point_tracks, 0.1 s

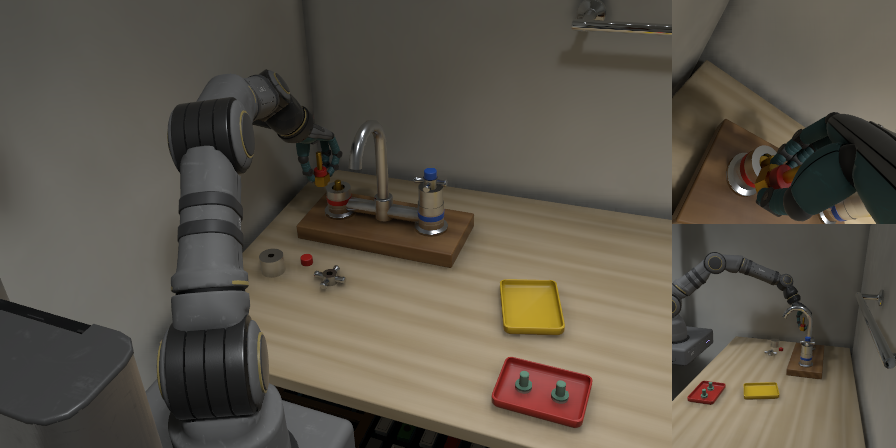R -30 -93 1319, 8 84 53, 71 -43 57, 22, tips 13 21 104, 18 54 105, 3 56 105. Base. Camera 763, -8 -84 -54
0: (311.8, 109.7, 1.255)
1: (309.9, 175.9, 1.307)
2: (326.5, 167.0, 1.331)
3: (0.013, 0.021, 0.104)
4: (0.018, 0.054, 0.105)
5: (0.003, 0.056, 0.105)
base: (0.000, 0.000, 0.000)

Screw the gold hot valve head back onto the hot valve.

0: (328.2, 103.2, 1.274)
1: (328.9, 167.0, 1.331)
2: (339.2, 161.4, 1.346)
3: (0.013, 0.034, 0.101)
4: (0.017, 0.046, 0.103)
5: (0.003, 0.050, 0.103)
